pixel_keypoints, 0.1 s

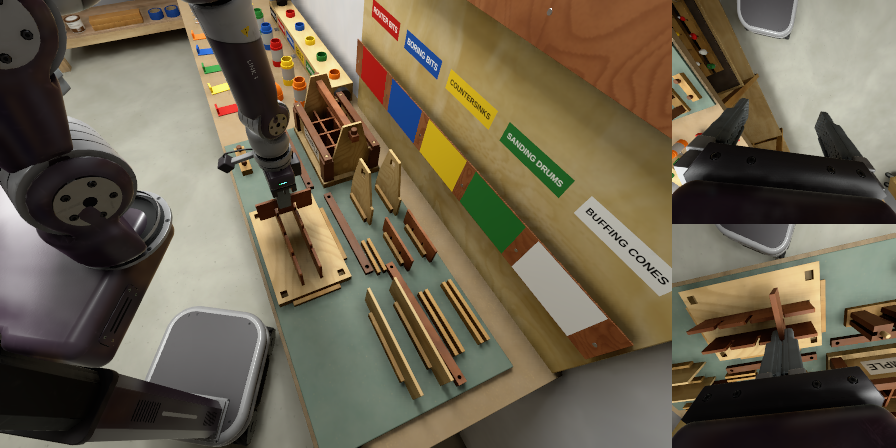R -117 -53 694, 0 55 83, -38 -77 51, 5. L -613 -286 645, 0 55 83, -99 -11 7, 94. Base. Camera 679, 0 -55 -83

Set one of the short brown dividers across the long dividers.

R439409511448471512446462507 L151197500178288500229295500 B500500500
